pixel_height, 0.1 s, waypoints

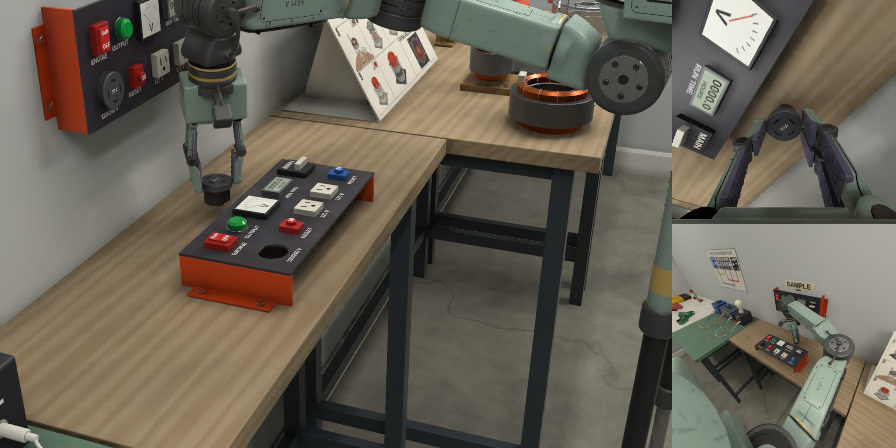R -169 512 1188, -4 99 14, -96 0 -26, 44. Camera 578, 0 45 89, 100 0 0

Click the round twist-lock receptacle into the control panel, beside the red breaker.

R225153101500540500489
